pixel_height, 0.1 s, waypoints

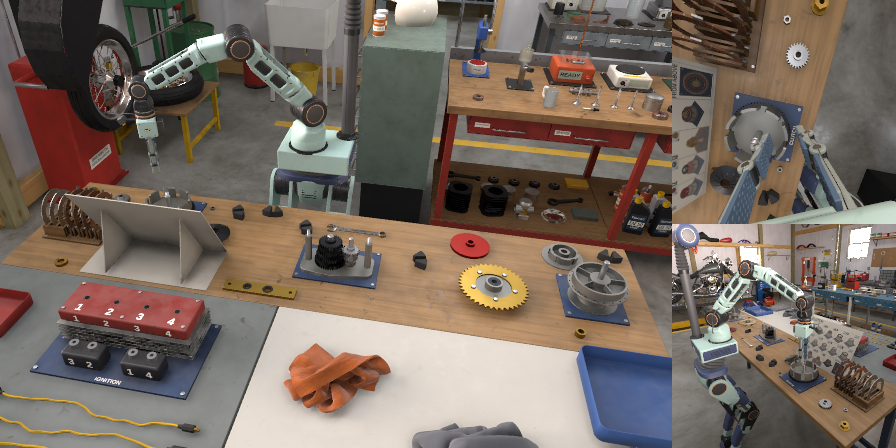R -614 927 1656, 1 100 1, -28 0 96, 41. Base. Camera 1111, 2 58 82, 100 -3 0

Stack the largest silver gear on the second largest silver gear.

R154163184499500500500 B499466500
